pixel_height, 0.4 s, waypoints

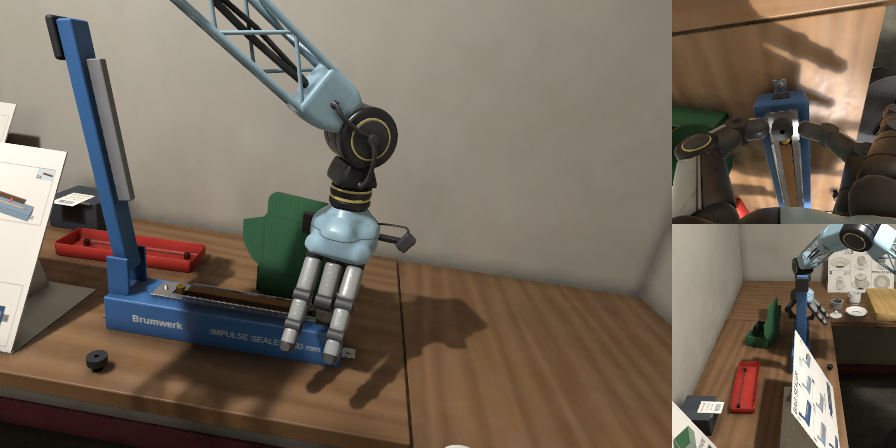R 40 358 582, -1 100 0, -27 0 -96, 35, tips 0 -30 158, 30 125 156, 0 28 160, -30 120 162. Camera 437, 4 34 94, 99 -12 0

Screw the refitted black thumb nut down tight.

R332308080500482500499t500500500i500500501m500500500r500503497
